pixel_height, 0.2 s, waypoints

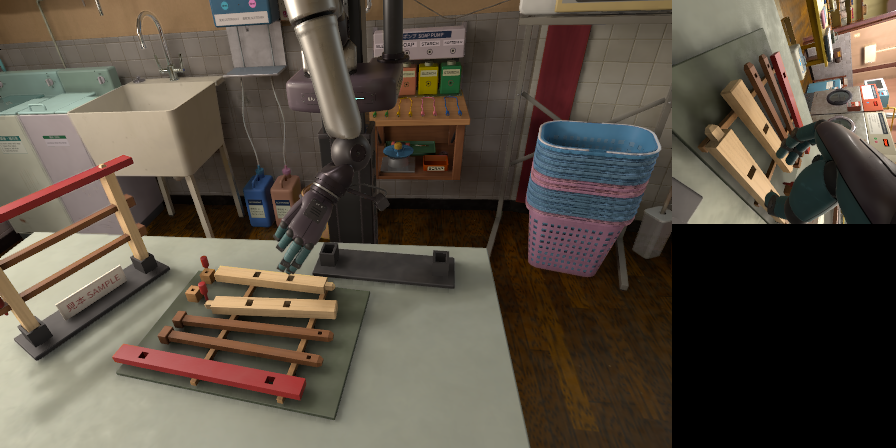R -128 498 643, -56 82 14, -25 0 -97, 42, tips 15 18 124, 24 75 125, 6 75 125, -10 40 66, -21 39 60. Base. Camera 590, -4 55 83, 100 8 0

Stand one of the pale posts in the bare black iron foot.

R289261082500500500499t500500500i500499500m500499500r500499500l501500500
